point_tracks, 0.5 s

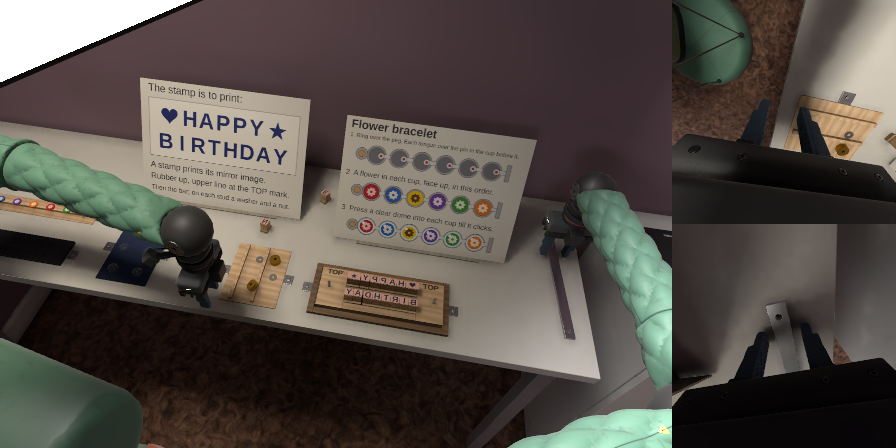R 535 65 1136, -3 63 78, 99 11 -5, 42. L -264 144 964, -3 63 77, 17 -76 63, 36. Camera 1724, 3 -63 -78
0: (574.8, 218.3, 1.043)
1: (540.8, 248.1, 1.138)
2: (566.4, 251.0, 1.135)
10: (196.6, 259.2, 0.871)
11: (212.6, 280.9, 0.982)
12: (203.4, 303.8, 0.947)

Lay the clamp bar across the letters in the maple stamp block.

0: (574.0, 219.7, 1.046)
1: (548.3, 250.2, 1.139)
2: (557.4, 251.2, 1.138)
10: (196.2, 259.2, 0.871)
11: (212.3, 281.0, 0.981)
12: (203.1, 303.9, 0.946)
